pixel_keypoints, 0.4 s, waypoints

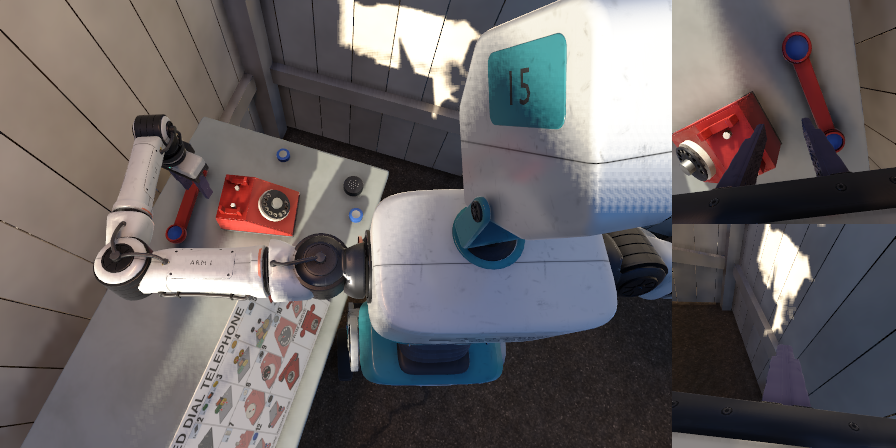R 668 -258 1101, -46 -52 73, 74 -67 -2, 0. L -360 -93 1038, 2 36 93, -91 -39 17, 51. Base. Camera 1058, -1 -36 -93

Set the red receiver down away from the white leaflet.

R781383500736364500743353500 L326421550332449542357455548
